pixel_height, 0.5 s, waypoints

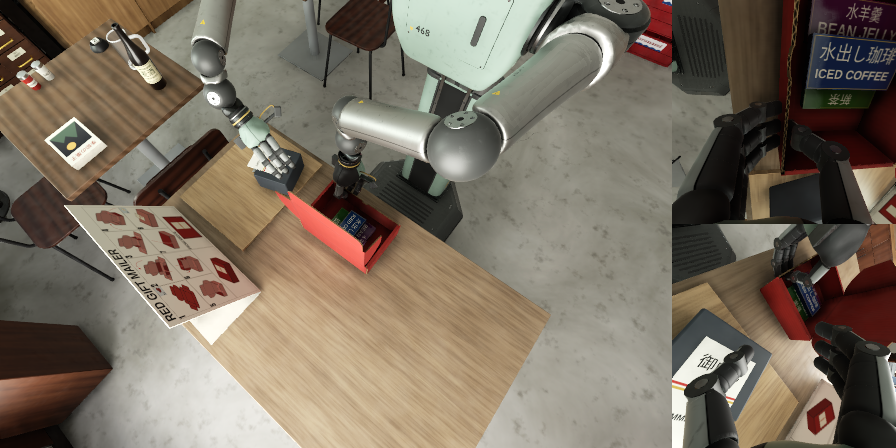R -195 743 476, 55 70 -45, 24 -65 -72, 71, tips 0 -45 145, 23 43 147, 0 44 147, -23 44 146. L -20 835 428, -8 99 -10, -62 -13 -77, 0, tips 0 6 143, 23 -9 146, 0 -9 145, -23 -9 146. Base. Camera 894, -6 93 36, 100 6 0

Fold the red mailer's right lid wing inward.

R278168150508510486490t500505500i500495500m500495500r500495500 L345191059500500500500t500476484i500515493m500512495r500515493 B500500500
